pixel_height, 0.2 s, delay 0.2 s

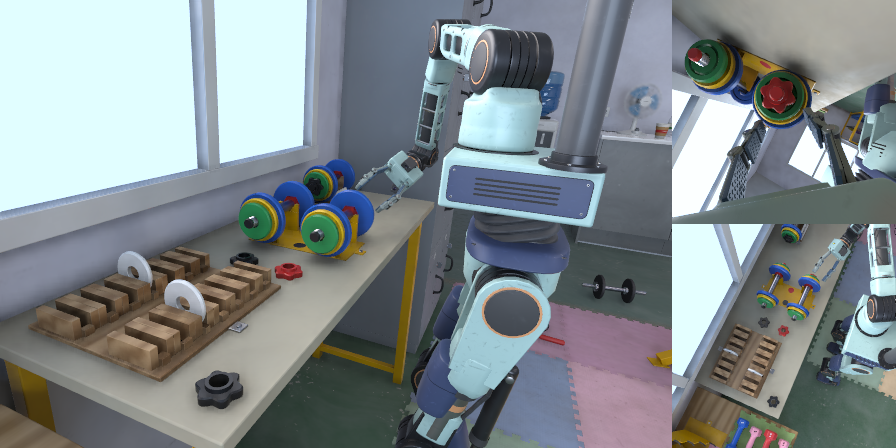R 113 272 1089, -61 31 -73, 70 65 -31, 68. Base. Camera 377, 2 31 95, 100 -5 0

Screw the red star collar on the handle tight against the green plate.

R368196097499500496499 B500500500
